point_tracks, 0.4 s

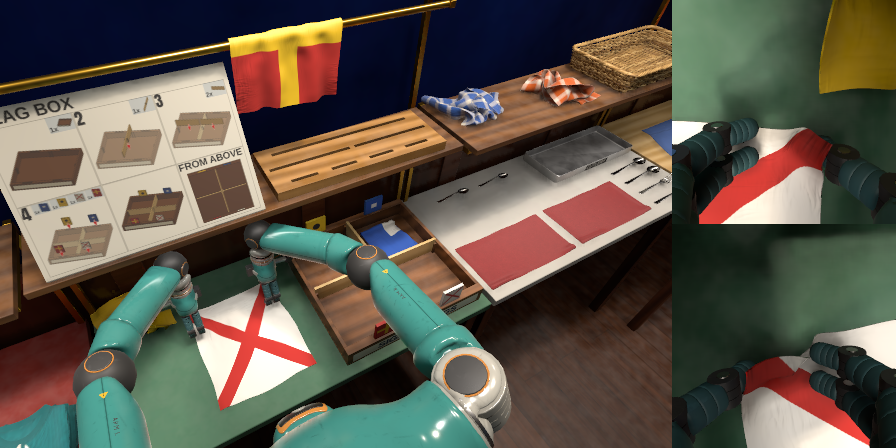R -194 190 1202, -3 70 71, 47 64 -61, 37, tips 0 -28 145, 12 26 146, -12 26 146. L -376 259 1131, -2 69 72, -47 -64 60, 37, tips 0 28 146, 12 -26 147, -12 -26 147. Base. Camera 1795, 2 -70 -71
0: (262.2, 263.6, 1.116)
1: (262.2, 283.2, 1.219)
2: (269.8, 298.1, 1.185)
3: (0.000, -0.028, 0.145)
4: (0.012, 0.026, 0.146)
5: (-0.012, 0.026, 0.146)
10: (182.0, 295.1, 1.044)
11: (189.9, 312.6, 1.148)
12: (195.7, 329.4, 1.114)
13: (0.000, 0.028, 0.146)
14: (0.012, -0.026, 0.147)
15: (-0.012, -0.026, 0.147)
base: (0.000, 0.000, 0.000)

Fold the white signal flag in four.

0: (262.1, 263.6, 1.116)
1: (263.2, 285.2, 1.215)
2: (268.7, 296.1, 1.189)
3: (0.000, -0.020, 0.144)
4: (0.012, 0.019, 0.145)
5: (-0.012, 0.020, 0.145)
10: (182.2, 295.1, 1.044)
11: (190.1, 312.7, 1.148)
12: (195.9, 329.3, 1.114)
13: (0.000, 0.027, 0.146)
14: (0.012, -0.027, 0.147)
15: (-0.012, -0.027, 0.147)
